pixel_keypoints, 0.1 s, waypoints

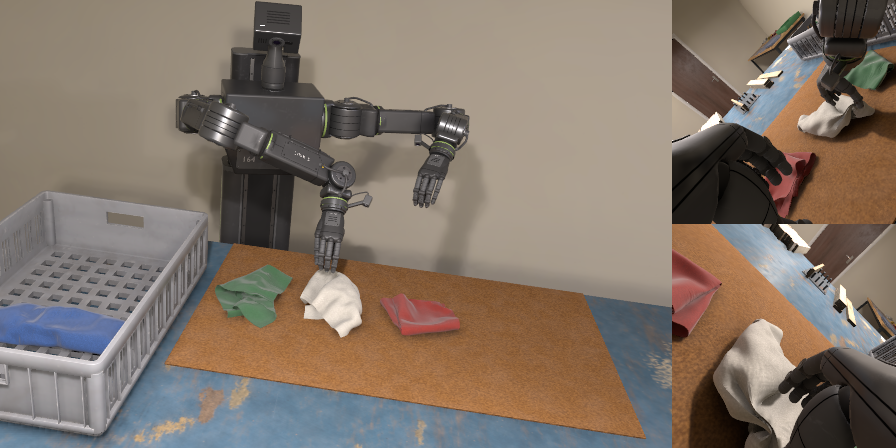R -8 88 1592, -11 93 35, -7 34 -94, 56, tips 13 5 104, 18 73 105, 3 73 105, -11 74 102, -22 72 92. L 210 -59 1675, -17 95 26, 39 -18 90, 40, tips 13 -13 104, 18 -66 105, 3 -65 105, -11 -66 102, -23 -68 92. Base. Camera 807, 10 -90 -41

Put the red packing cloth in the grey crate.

R501477498497541496495558500t500500500i500500500m500500501r500500500l500502499 L594392500587460500580466500t500500500i500500501m500500500r501500499l500500500 B500500500
